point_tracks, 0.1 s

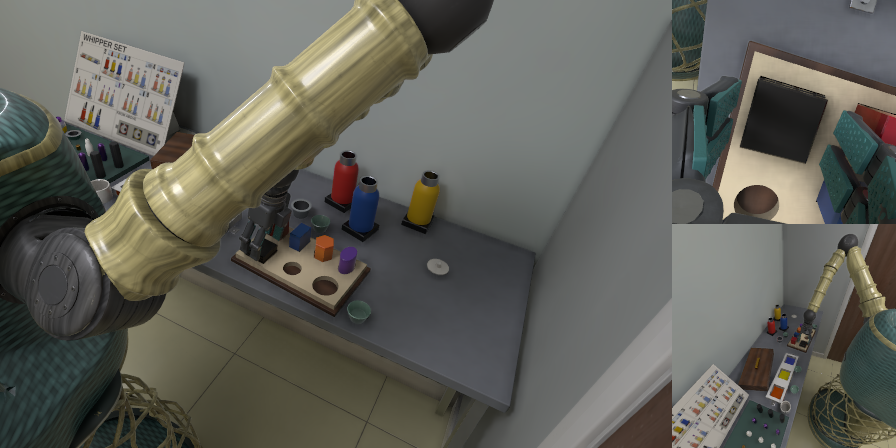R -176 40 1028, -25 68 69, 50 -52 69, 74. Base. Camera 765, 10 -77 -63
0: (268.4, 204.1, 0.945)
1: (248.1, 251.0, 0.995)
2: (272.9, 229.4, 1.060)
base: (0.000, 0.000, 0.000)

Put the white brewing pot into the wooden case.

0: (264.9, 195.3, 0.933)
1: (244.5, 243.2, 0.984)
2: (269.8, 221.8, 1.049)
